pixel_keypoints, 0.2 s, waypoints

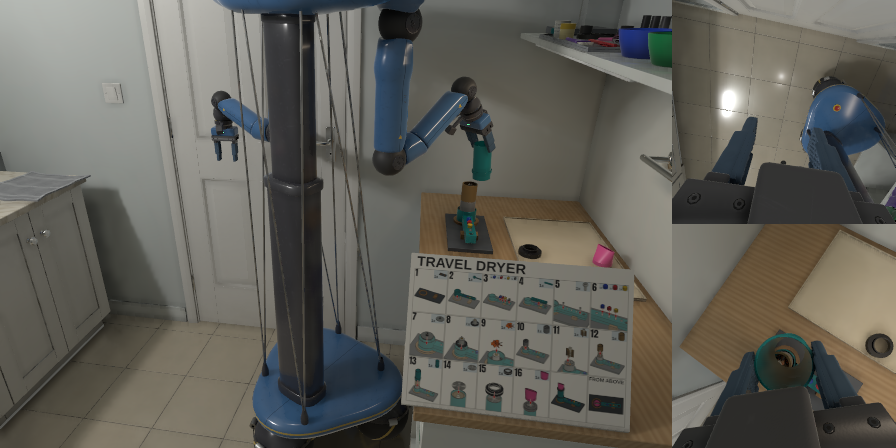R 485 -261 1578, 45 65 62, 55 35 -76, 58. L -434 -265 1910, 0 91 42, 99 7 -15, 56. Base. Camera 1547, 0 -91 -42

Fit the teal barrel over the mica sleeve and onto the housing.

R625343506627381505643388511 L388355500 B500500500
